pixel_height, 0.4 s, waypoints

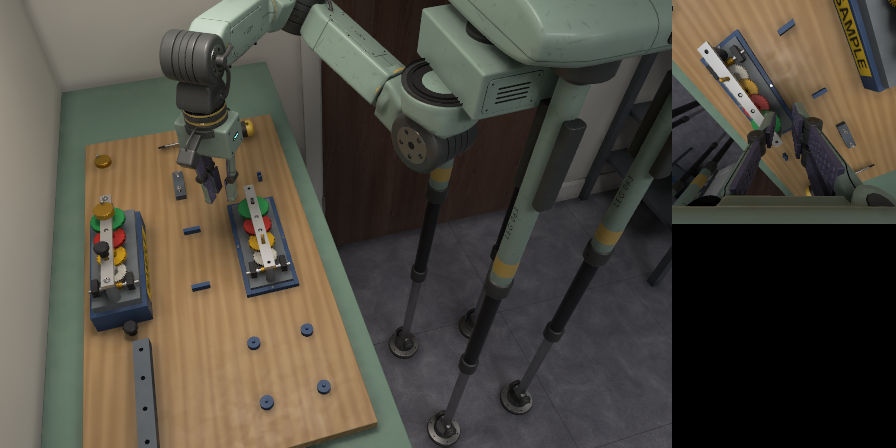R -187 655 666, 1 100 -1, -96 1 27, 21. Base. Camera 791, 0 74 67, 100 -1 0

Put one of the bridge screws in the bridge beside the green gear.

R193170132500411501500 B500500500
